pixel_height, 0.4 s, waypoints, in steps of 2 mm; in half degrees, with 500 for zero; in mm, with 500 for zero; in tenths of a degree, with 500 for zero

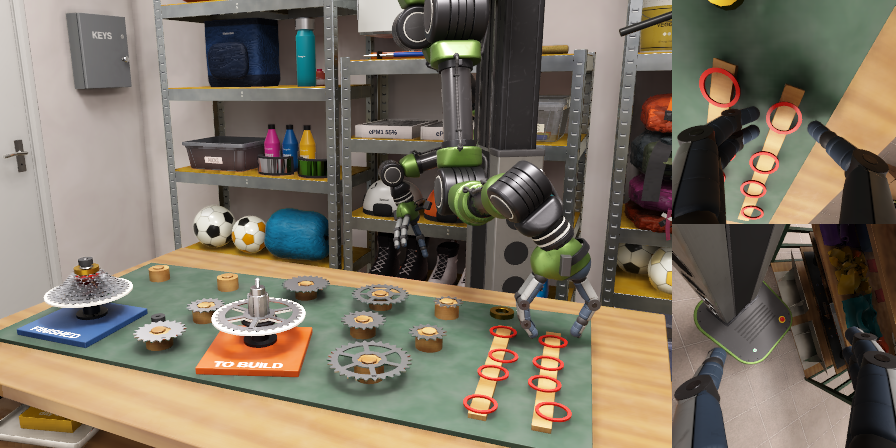R 219 508 1703, 8 82 -56, -58 -42 -70, 126, tips 0 -75 146, 12 74 147, -12 74 147. L 349 409 906, -1 100 0, 99 1 -14, 53, tips 0 35 145, 12 -35 146, -12 -35 147. Base. Camera 1352, 0 24 97, 100 2 0

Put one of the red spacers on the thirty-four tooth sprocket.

R412247422i500500500m500500500 L553334464500500500496t500497500i500503500m500503499 B500500500
